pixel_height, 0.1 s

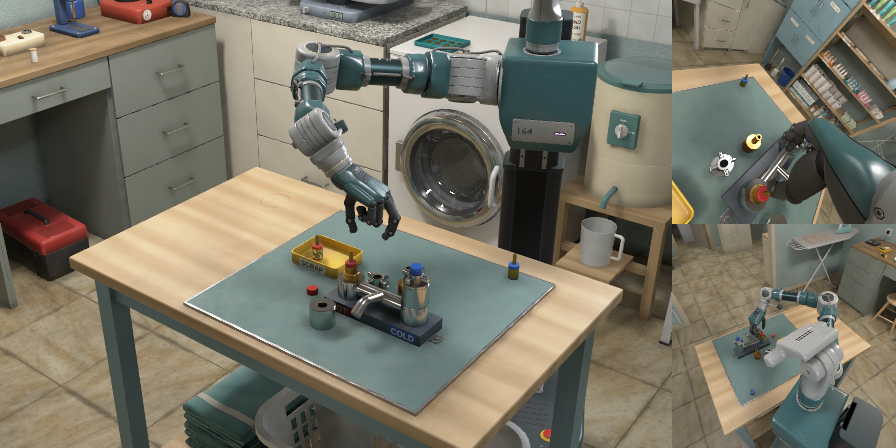R 54 824 1538, 1 100 0, 94 -1 -33, 52, tips 15 14 125, 24 81 126, 7 80 126, -10 40 66, -22 39 59. Base. Camera 1001, -1 47 88, 100 1 0

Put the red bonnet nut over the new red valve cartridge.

R385231167500482500499t500500500i500500500m500500500r500500500l500500500 B500500500
